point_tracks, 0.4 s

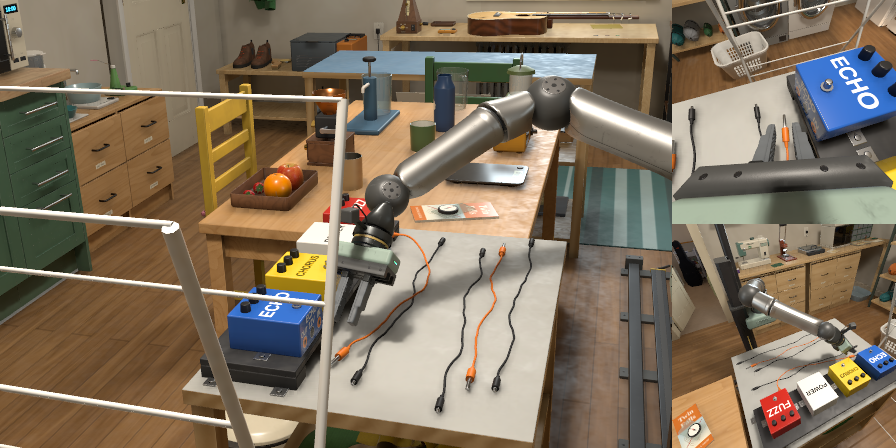R 15 152 1387, -33 89 -30, -86 -15 49, 23. Base. Camera 712, -4 -93 -36
0: (367.2, 249.2, 1.423)
1: (355.2, 317.4, 1.376)
2: (332.9, 312.1, 1.397)
base: (0.000, 0.000, 0.000)

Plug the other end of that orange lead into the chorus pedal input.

0: (364.7, 275.4, 1.433)
1: (353.2, 344.0, 1.386)
2: (330.9, 338.5, 1.406)
